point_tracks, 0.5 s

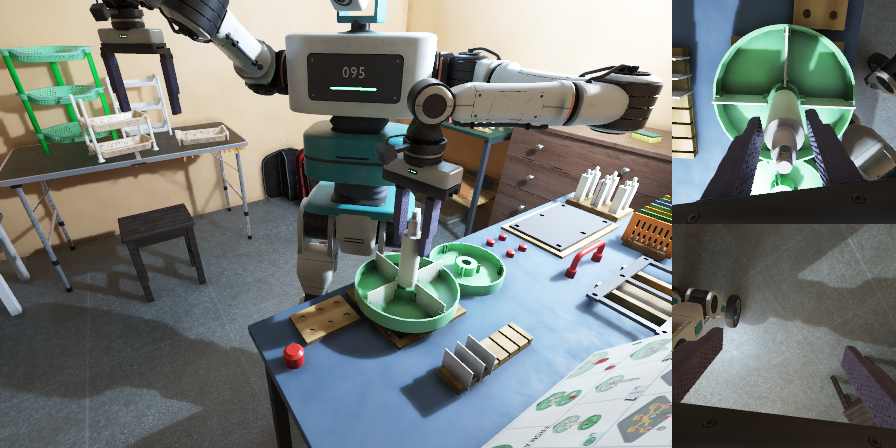R -446 -279 828, 0 86 50, -98 -11 18, 128. L 144 36 656, 0 86 50, -68 -37 63, 46. Base. Camera 517, 0 -86 -50
0: (134.7, 51.0, 0.767)
1: (176.8, 108.1, 0.815)
2: (122.5, 105.3, 0.841)
10: (418.2, 184.1, 0.596)
11: (396.9, 235.4, 0.677)
12: (425.5, 249.4, 0.635)
base: (0.000, 0.000, 0.000)

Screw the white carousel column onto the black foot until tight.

0: (134.7, 51.1, 0.767)
1: (176.9, 108.2, 0.815)
2: (122.5, 105.4, 0.841)
10: (418.0, 183.9, 0.596)
11: (393.8, 243.6, 0.652)
12: (427.0, 240.2, 0.662)
